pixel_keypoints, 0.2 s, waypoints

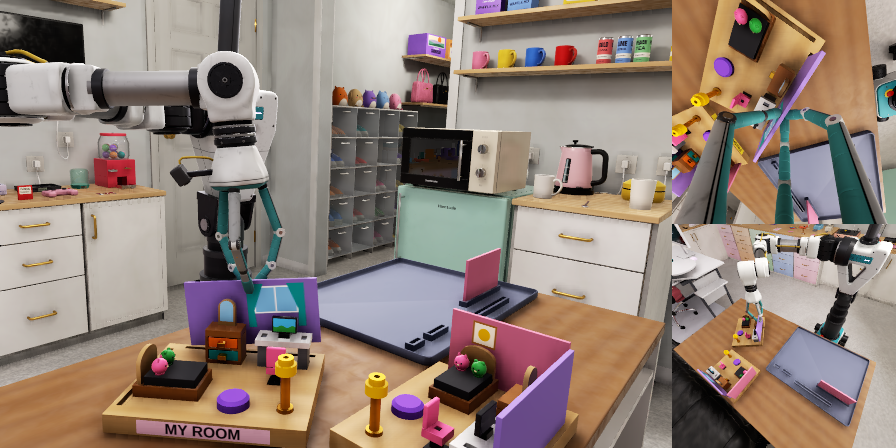R -127 89 759, 7 98 17, 8 -18 98, 2, tips 0 -10 199, 4 4 199, -5 4 199. Base. Camera 374, 3 -98 -20

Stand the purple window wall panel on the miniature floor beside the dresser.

R406475500413595502416590496t500509497i491493496m509493496 B500500500
